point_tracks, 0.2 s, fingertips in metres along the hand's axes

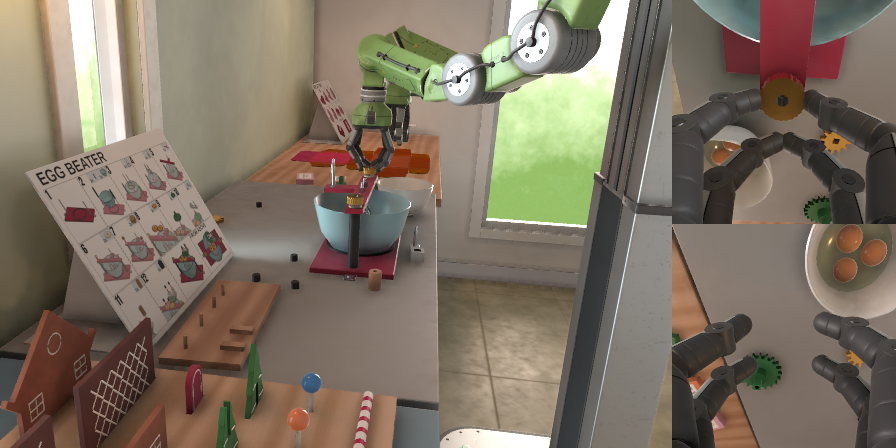R 166 -239 1614, -3 95 31, -30 28 -91, 43, tips 19 -30 146, 18 29 147, -18 30 147, -18 -30 147. L 82 -143 1391, -3 95 30, -99 -7 11, 25, tips 19 19 146, 18 -22 146, -18 -5 146, -18 5 146. Base. Camera 1269, 3 -95 -31
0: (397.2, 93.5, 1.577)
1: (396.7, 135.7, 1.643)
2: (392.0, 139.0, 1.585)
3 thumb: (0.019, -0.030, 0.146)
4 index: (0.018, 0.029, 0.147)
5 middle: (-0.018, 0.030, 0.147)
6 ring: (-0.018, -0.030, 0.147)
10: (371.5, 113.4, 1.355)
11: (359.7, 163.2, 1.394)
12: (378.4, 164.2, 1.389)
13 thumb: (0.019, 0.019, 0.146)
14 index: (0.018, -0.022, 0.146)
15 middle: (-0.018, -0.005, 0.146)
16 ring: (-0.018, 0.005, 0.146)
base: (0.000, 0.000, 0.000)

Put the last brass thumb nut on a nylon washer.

4 index: (0.018, 0.029, 0.146)
10: (375.3, 113.9, 1.353)
11: (367.4, 163.4, 1.398)
12: (378.1, 165.2, 1.381)
13 thumb: (0.018, 0.002, 0.139)
14 index: (0.018, 0.001, 0.137)
15 middle: (-0.018, 0.017, 0.133)
16 ring: (-0.018, -0.018, 0.133)
